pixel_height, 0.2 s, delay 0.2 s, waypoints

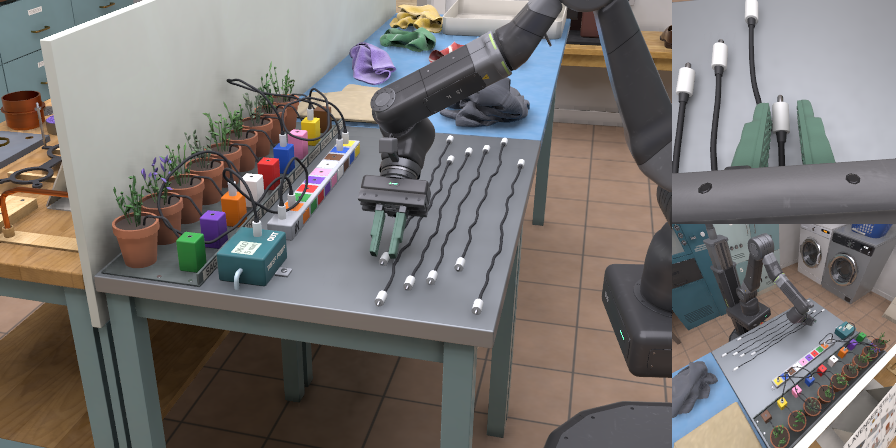R 61 618 1190, -23 64 -73, -96 0 29, 20. Base. Camera 640, -1 43 90, 100 3 0

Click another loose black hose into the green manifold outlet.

R380247021 B500500500
